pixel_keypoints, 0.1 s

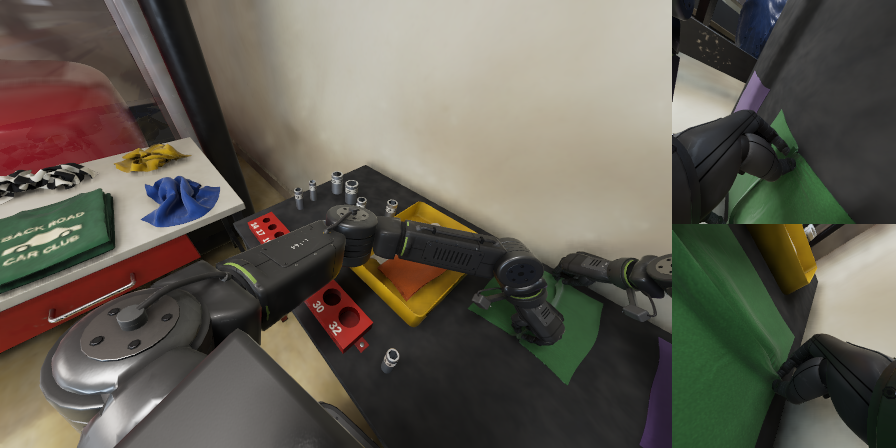R 578 142 571, 28 54 79, -58 -56 59, 0, tips 13 34 103, 15 47 105, 6 38 52, -9 36 47, -19 35 43. L 397 233 476, 21 59 78, -59 -56 59, 0, tips 12 -31 104, 14 -44 104, 6 -38 53, -9 -36 47, -18 -35 42. Base. Head 36 44. Camera 515, 0 -72 -69

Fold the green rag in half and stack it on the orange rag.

R765540458738576465727568465t501508497i501488496m500500501r500500500l500500500 L726629447685647462699663453t502488496i502512495m500500500r500500500l500500500 B500500500
